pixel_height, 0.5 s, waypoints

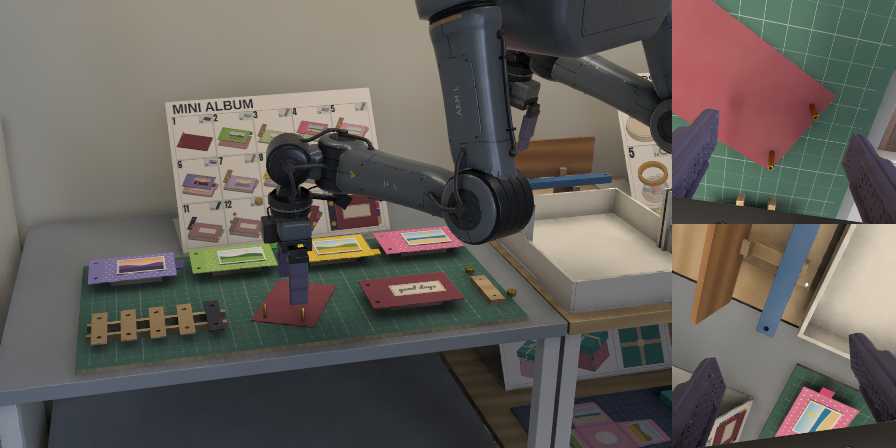R 328 510 1736, -13 98 12, 70 18 -69, 94. L -74 630 1312, 0 100 0, 22 0 -98, 94. Base. Camera 702, 0 37 93, 100 1 0

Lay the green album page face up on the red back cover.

R501134193 L258291071500500500500 B500500500
